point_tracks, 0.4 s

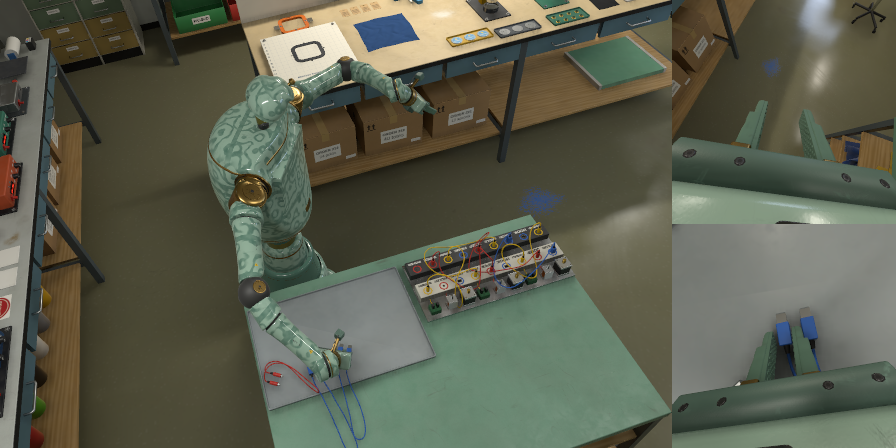R 9 414 1770, 20 5 98, 97 11 -21, 20. L 362 -449 2127, 71 16 69, 43 68 -59, 40. Base. Camera 1640, -9 -64 -77
0: (330.1, 358.9, 1.652)
1: (331.8, 350.6, 1.774)
2: (344.0, 352.6, 1.765)
10: (409.7, 97.1, 2.044)
11: (432.8, 111.2, 2.109)
12: (424.6, 102.7, 2.145)
base: (0.000, 0.000, 0.000)

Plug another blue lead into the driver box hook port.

0: (330.3, 358.6, 1.652)
1: (334.9, 351.1, 1.772)
2: (341.1, 352.1, 1.768)
10: (409.9, 97.3, 2.044)
11: (433.0, 111.4, 2.109)
12: (424.8, 102.8, 2.144)
